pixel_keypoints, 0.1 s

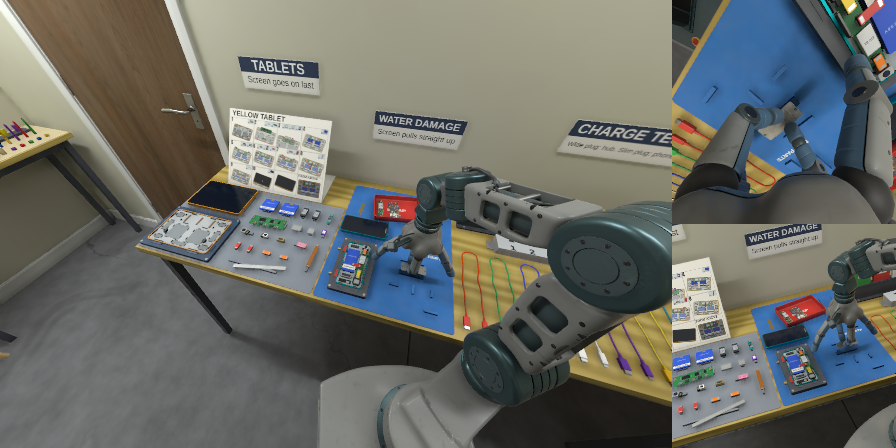R 214 114 693, 0 70 72, 28 -69 67, 8, tips 0 -13 158, 102 0 153, 0 14 158, -105 0 153. Base. Camera 632, 0 -70 -72

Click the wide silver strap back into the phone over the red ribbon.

R569509488559557494560548486t500511495i496500502m500485492r498500499 B500500500
